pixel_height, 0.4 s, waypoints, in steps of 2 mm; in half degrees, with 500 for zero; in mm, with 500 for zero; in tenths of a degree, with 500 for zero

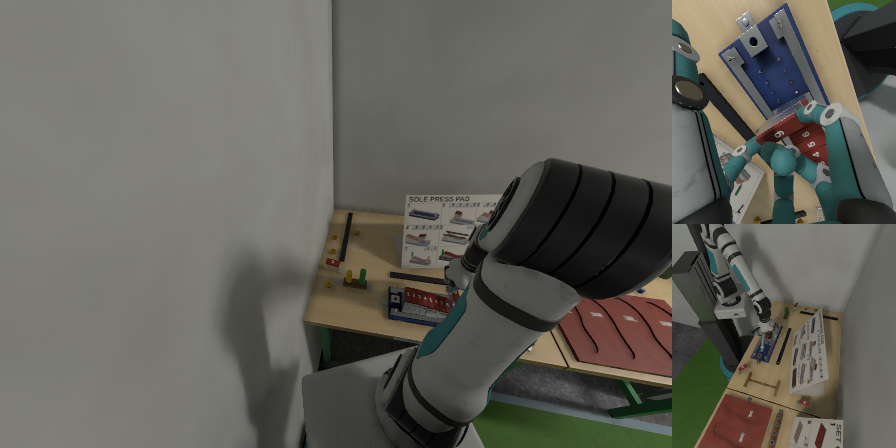R 382 670 379, 0 100 0, -100 0 6, 92, tips 0 -125 123, 34 -10 148, -9 -13 117, 13 -18 90, -32 -11 147. Base. Camera 1574, 0 69 72, 100 0 0

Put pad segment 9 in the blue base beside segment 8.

R453296447499508499501t500500500i485502495m499498496r499501504l515502495 B500500500
